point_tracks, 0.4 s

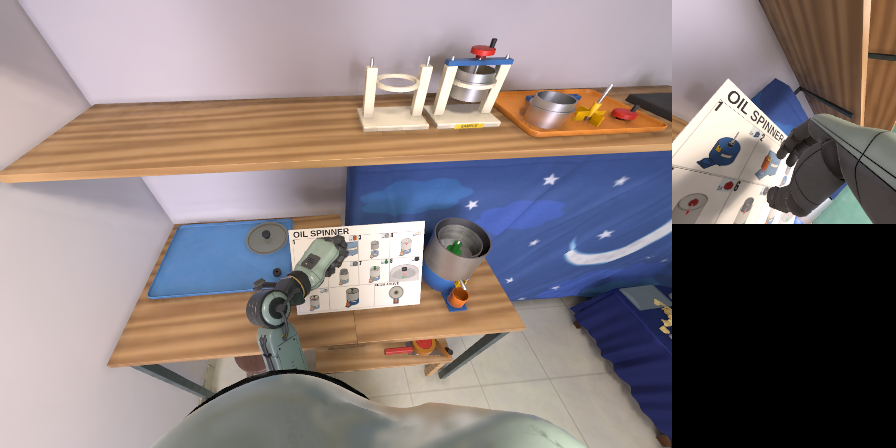R -3 102 722, 46 23 86, 35 -93 5, 44, tips 19 25 149, 31 88 151, 8 87 150, -13 48 80. Base. Head -30 47. Camera 1628, 0 -68 -73
0: (311.3, 253.5, 0.619)
1: (329.9, 269.0, 0.720)
2: (337.8, 248.0, 0.724)
3: (0.019, 0.025, 0.149)
4: (0.031, 0.088, 0.151)
5: (0.008, 0.087, 0.150)
6: (-0.013, 0.048, 0.080)
base: (0.000, 0.000, 0.000)
head: (-0.527, 0.823)

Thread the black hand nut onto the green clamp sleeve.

0: (278.0, 263.3, 0.612)
1: (298.2, 278.6, 0.715)
2: (304.4, 256.7, 0.725)
3: (0.019, 0.024, 0.149)
4: (0.031, 0.088, 0.150)
6: (-0.013, 0.048, 0.079)
